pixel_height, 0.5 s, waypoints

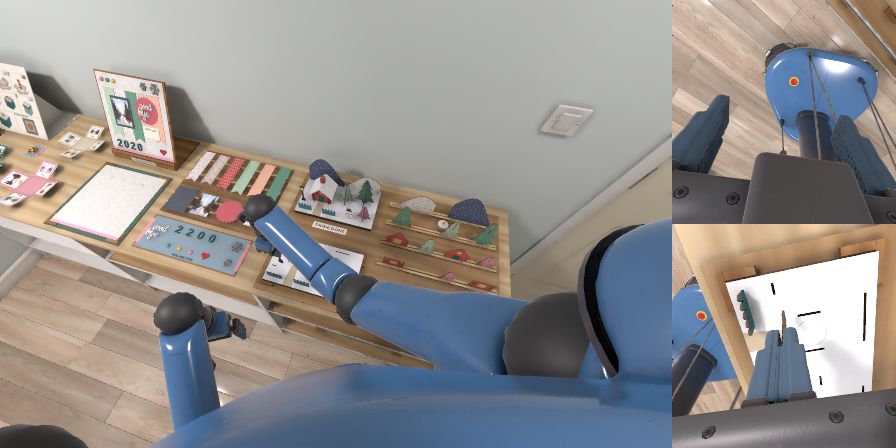R -181 774 396, 1 100 0, 30 0 95, 3. L -285 743 141, 1 100 0, 98 -1 22, 94. Base. Camera 898, 0 84 54, 100 0 0

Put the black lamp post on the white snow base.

R270255109500500500498 L221337156 B500500500
